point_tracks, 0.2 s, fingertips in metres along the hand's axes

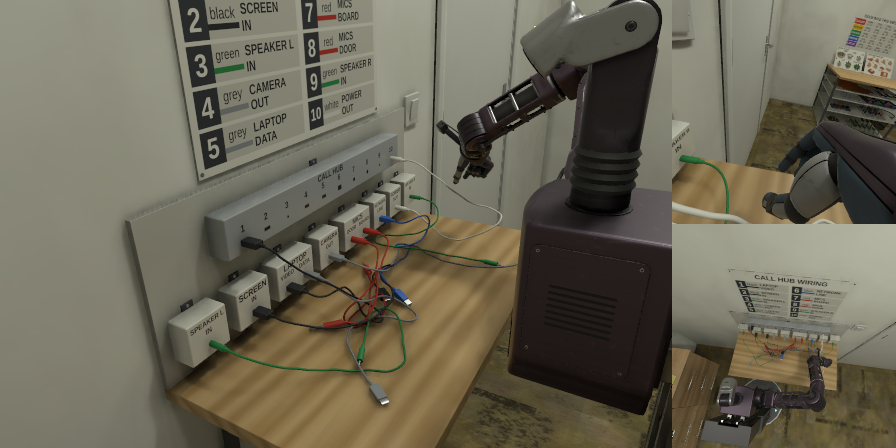R 305 -113 1225, -26 67 70, 74 -33 59, 15, tips 12 20 104, 13 58 105, 5 37 62, -8 34 56, -18 33 50. Base. Camera 1422, -5 -92 -40
0: (483.8, 137.6, 1.141)
1: (456.4, 178.4, 1.214)
2: (464.9, 174.5, 1.235)
3 thumb: (0.012, 0.020, 0.104)
4 index: (0.013, 0.058, 0.105)
5 middle: (0.005, 0.037, 0.062)
6 ring: (-0.008, 0.034, 0.056)
7 little: (-0.018, 0.033, 0.050)
base: (0.000, 0.000, 0.000)

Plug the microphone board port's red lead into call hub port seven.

0: (491.5, 146.6, 1.141)
1: (463.2, 186.0, 1.217)
2: (472.0, 182.0, 1.237)
4 index: (0.012, 0.059, 0.105)
5 middle: (0.006, 0.037, 0.062)
7 little: (-0.018, 0.033, 0.051)
